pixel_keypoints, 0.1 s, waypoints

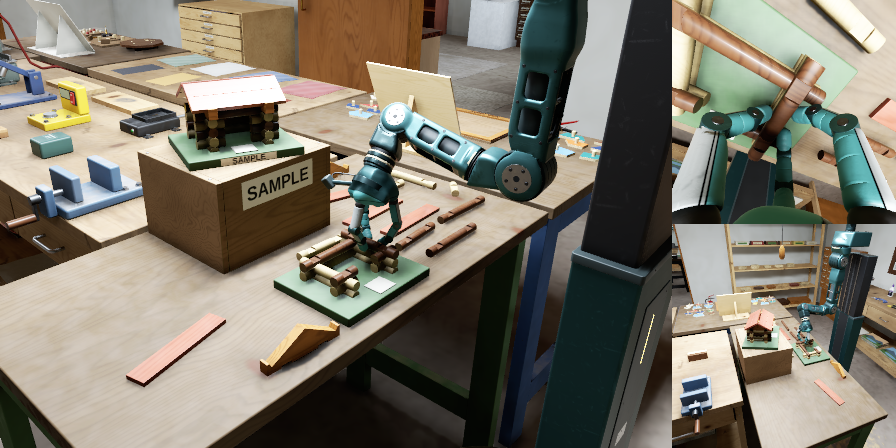R 73 33 1262, -1 90 44, 67 -32 67, 24, tips 0 -24 152, 16 9 151, -16 9 151. Base. Camera 648, 1 -90 -44

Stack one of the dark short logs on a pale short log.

R536443501526530499542517503t500497500i504502500m496502500 B500500500
